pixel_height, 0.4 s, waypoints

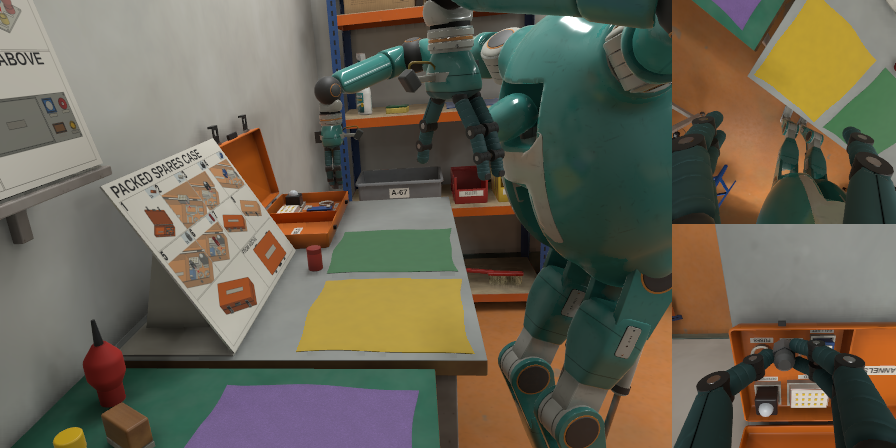R -27 309 1393, 0 100 0, -10 0 -99, 16, tips 0 -18 145, 12 14 146, -12 16 146. L 154 151 731, 1 100 0, -45 0 89, 126, tips 0 75 145, 12 -74 147, -12 -74 147. Base. Camera 400, -3 30 95, 100 9 0

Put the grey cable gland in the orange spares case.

R321188068500504501485t500514494i500491497m500486495 L453159250 B500500500
